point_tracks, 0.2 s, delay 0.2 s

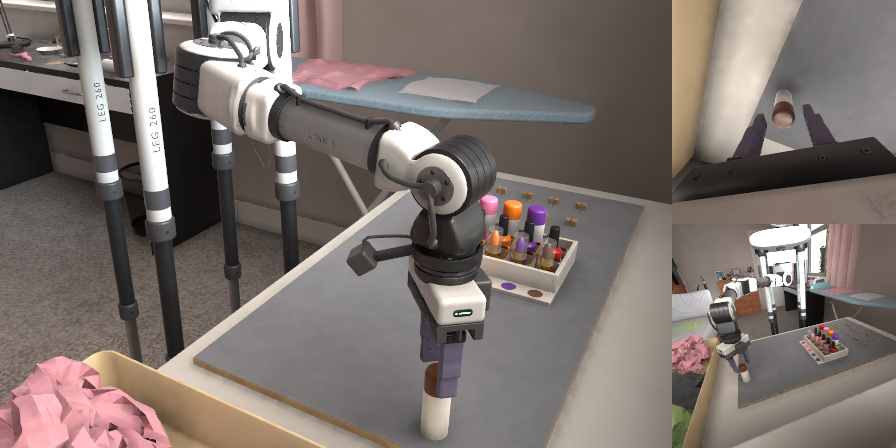R 111 156 691, 1 91 43, -16 -42 89, 51. Base. Camera 540, 0 -90 -43
0: (444.3, 270.4, 0.640)
1: (447.5, 388.1, 0.659)
2: (427.8, 347.2, 0.723)
base: (0.000, 0.000, 0.000)

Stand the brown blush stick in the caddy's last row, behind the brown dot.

0: (443.9, 280.6, 0.646)
1: (447.1, 397.1, 0.665)
2: (427.6, 355.7, 0.729)
